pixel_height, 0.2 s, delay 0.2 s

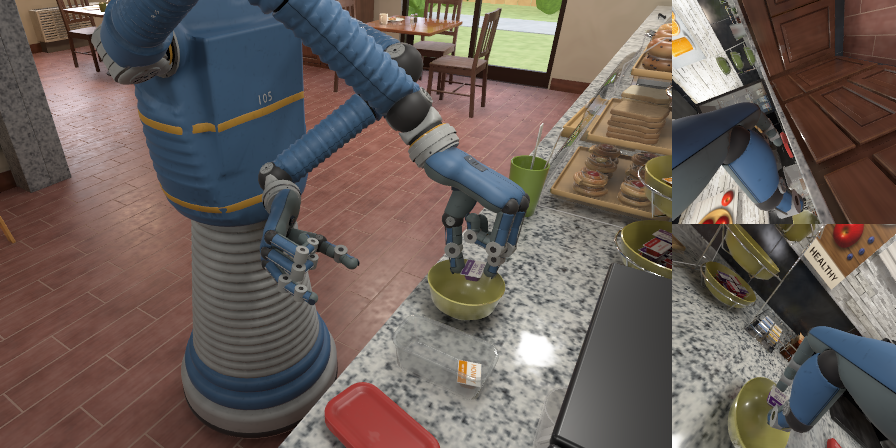R 269 517 699, 3 96 -29, 84 -19 -51, 26, tips 27 20 198, 31 79 199, 9 65 103, -18 60 95. L -19 606 782, 79 24 -57, 58 0 81, 76, tips 26 -5 198, 26 -144 200, 11 -70 120, -18 -65 106. Camera 632, 0 52 85, 100 1 0

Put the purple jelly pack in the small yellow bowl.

R483290057500500500485t501503500i500497499m500500501r500501500 L328277026500500500501t500500500i500499500m500500500r500500500
